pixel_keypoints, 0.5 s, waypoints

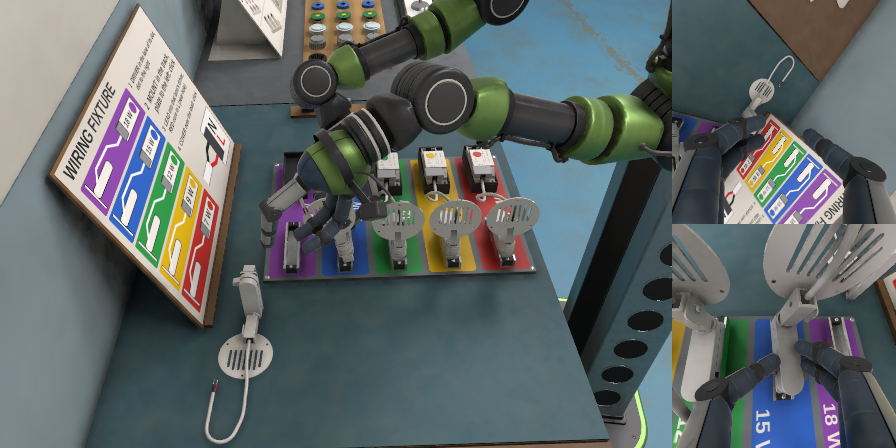R 14 -3 1027, -8 99 11, -99 -6 -12, 16, tips 0 -12 140, 12 20 147, -12 23 147. L -57 16 733, -50 71 50, -71 -1 -70, 40, tips 0 29 145, 12 -28 146, -12 -28 146. Base. Camera 764, -3 -73 -69

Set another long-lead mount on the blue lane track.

R512384494513491494500490495t500521490i500476489m500472489 L502406500434518502469517498t500500500i500500500m500500500 B500500500
